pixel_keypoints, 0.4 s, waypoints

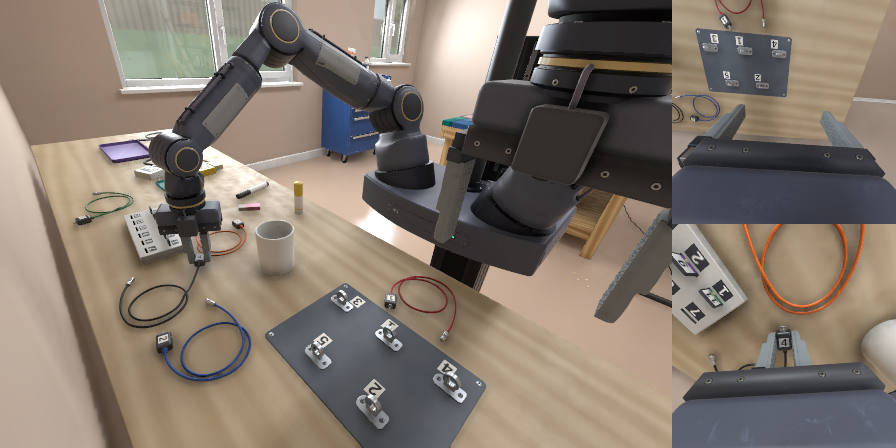R -293 69 644, -5 86 51, 97 -8 22, 21. L 141 27 234, -5 86 51, 69 40 -60, 110. Base. Camera 426, 5 -86 -51

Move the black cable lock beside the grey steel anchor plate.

R347347355355446372366445366 L753300501784617500605500500 B500500500
